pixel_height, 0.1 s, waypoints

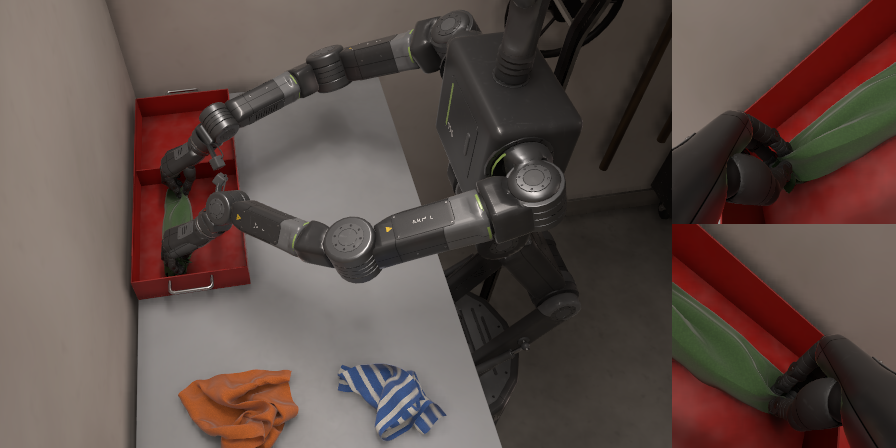R -377 1196 1041, -9 100 -3, -96 -9 -25, 0, tips 15 38 125, 21 52 126, 1 51 125, -13 47 122, -28 49 109. L -340 1195 840, -10 99 -1, 99 10 10, 0, tips 16 -53 119, 24 -61 127, 3 -56 125, -13 -52 122, -28 -53 109. Base. Camera 1234, 0 79 62, 100 0 0

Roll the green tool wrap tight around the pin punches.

R176189045500500502500t506544475i497473486m503488493r500500500l500500500 L178256046500500500500t504478487i495526488m501511495r500500500l500499500 B500500500
